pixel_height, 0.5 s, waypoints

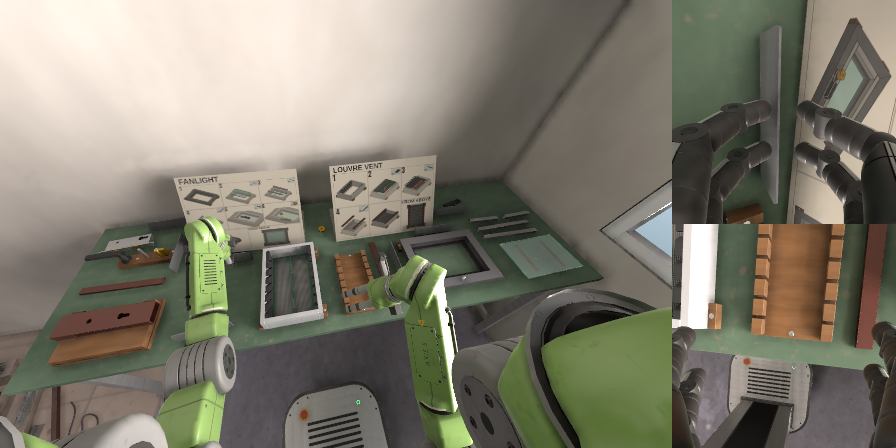R 100 607 259, -21 93 29, 95 13 29, 126, tips 18 -74 147, 18 74 147, -18 74 147, -18 -74 147. L -397 679 449, -24 90 36, -17 -41 90, 18, tips 18 17 147, 18 -17 147, -18 -17 147, -18 17 146. Base. Camera 746, 0 76 65, 100 0 0

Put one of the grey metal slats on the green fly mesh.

R370295138 L227256041500500500490t500495500i500505500m500505500r500496500 B500500500
